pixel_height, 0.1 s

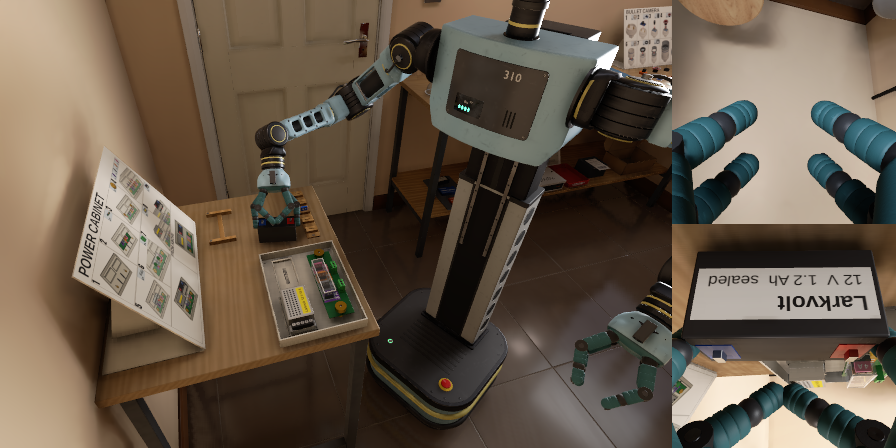R -139 665 807, 8 73 -68, 99 0 11, 90, tips 19 -52 131, 19 54 132, -19 5 124, -19 -6 125. L 406 582 318, -62 64 -44, 58 0 -82, 30, tips 19 23 131, 19 -23 131, -19 -24 131, -19 23 131. Base. Camera 733, 1 64 77, 100 -2 0

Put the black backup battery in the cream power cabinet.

R275216092500523500485t499521500i500467499m500517506r500483506 L594388152500500500499t500500500i500500500m500500500r500500500 B500500500
